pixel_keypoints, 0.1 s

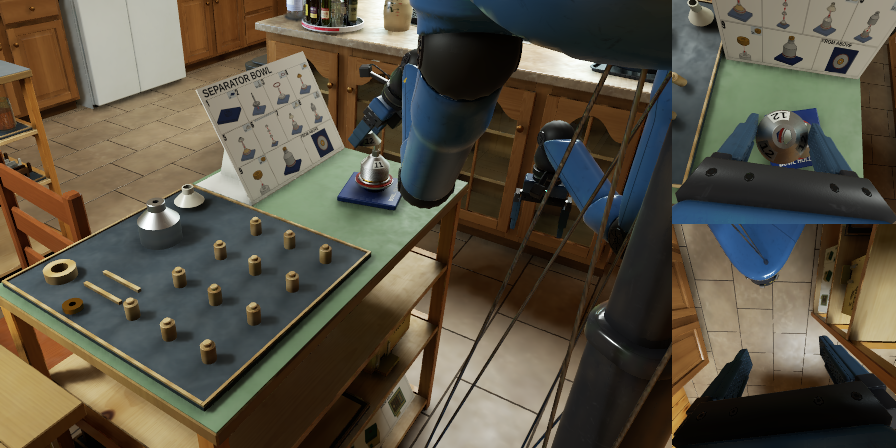R 473 7 1338, -2 86 51, -93 -20 31, 94. L 67 -209 1337, -48 53 70, 58 -41 70, 69. Base. Camera 1579, 2 -85 -53

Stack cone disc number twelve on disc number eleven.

R708434500 L563311521544354517527369523 B500500500
